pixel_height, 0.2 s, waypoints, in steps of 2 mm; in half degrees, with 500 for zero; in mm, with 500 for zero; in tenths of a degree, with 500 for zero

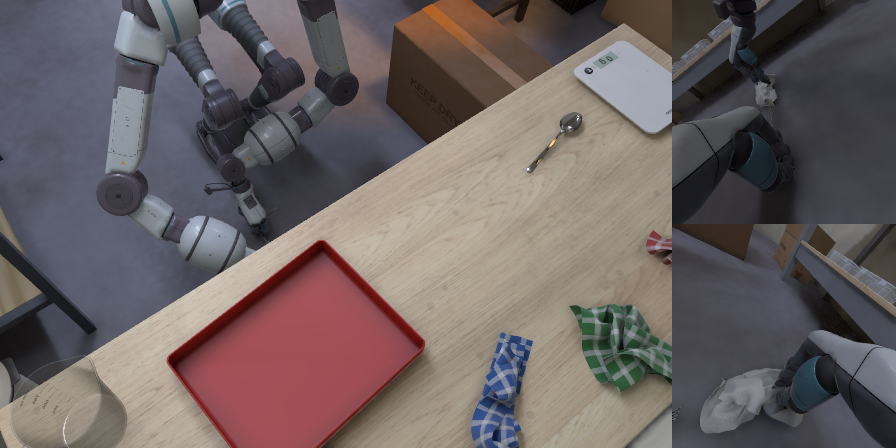R -85 1730 748, 0 100 0, 100 0 3, 0, tips 20 48 153, 30 65 156, 6 65 152. L -284 1770 1007, 1 100 0, -65 0 76, 0, tips 23 -48 152, 32 -63 154, 6 -67 153. Base. Camera 1790, 0 87 50, 100 0 0

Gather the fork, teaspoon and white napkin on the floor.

R304294033500505500500t506535485i498474488m501495497 L254227010500500500500t505482494i497515493m500508496 B500500500
